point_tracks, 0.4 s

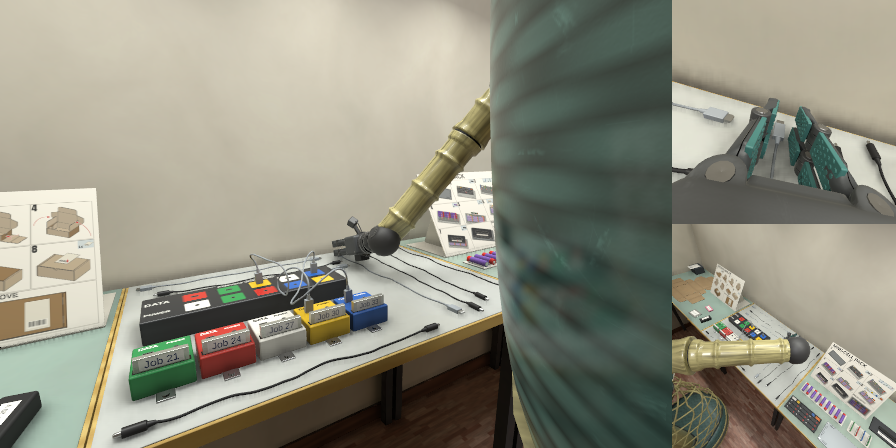R 19 78 1050, -47 15 87, 86 -11 49, 25. Base. Camera 1096, -2 -98 -20
0: (360.4, 243.0, 0.946)
1: (334.8, 247.4, 1.039)
2: (346.4, 245.5, 1.061)
base: (0.000, 0.000, 0.000)

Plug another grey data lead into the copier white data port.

0: (359.2, 244.9, 0.951)
1: (333.9, 249.1, 1.045)
2: (345.5, 247.2, 1.067)
